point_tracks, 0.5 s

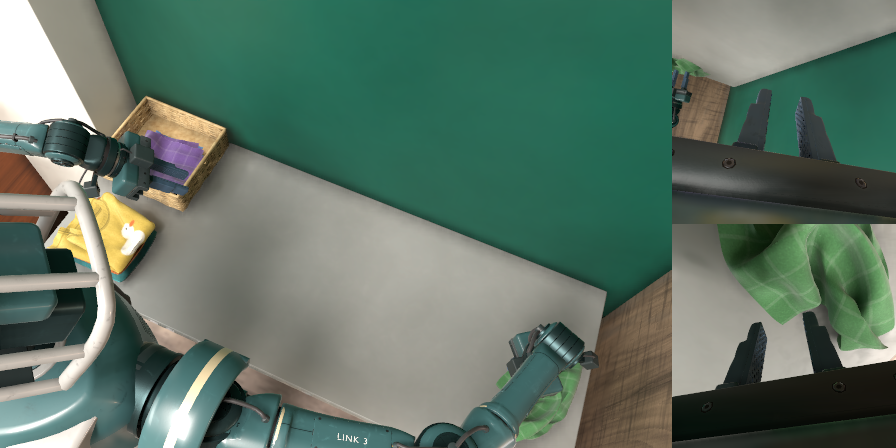R 355 301 1073, -3 49 87, 21 85 -48, 36. L -295 -80 1043, 71 25 66, -13 -87 48, 25. Base. Camera 1911, 5 -48 -88
0: (538.8, 360.0, 0.969)
1: (511.8, 363.0, 1.087)
2: (522.4, 391.4, 1.060)
10: (118.1, 160.2, 0.965)
11: (179.6, 171.0, 1.054)
12: (179.5, 190.8, 1.033)
base: (0.000, 0.000, 0.000)

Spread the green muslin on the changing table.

0: (538.1, 362.1, 0.979)
1: (515.4, 364.2, 1.098)
2: (516.5, 392.8, 1.070)
10: (118.1, 160.2, 0.965)
11: (179.6, 171.1, 1.054)
12: (179.4, 190.9, 1.033)
